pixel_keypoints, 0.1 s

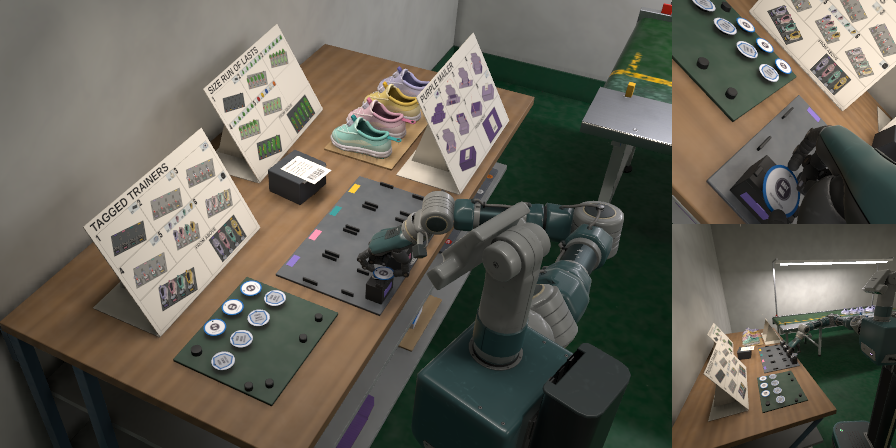R 110 115 1758, -1 76 65, -97 -17 19, 26, tips 16 18 106, 16 75 108, 6 43 72, -10 41 64, -21 39 58. Base. Camera 2115, 0 -76 -65

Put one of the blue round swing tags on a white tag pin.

R549515500555576500538572500t500501500i500498499m500500500r500500500l500500500 B500500500
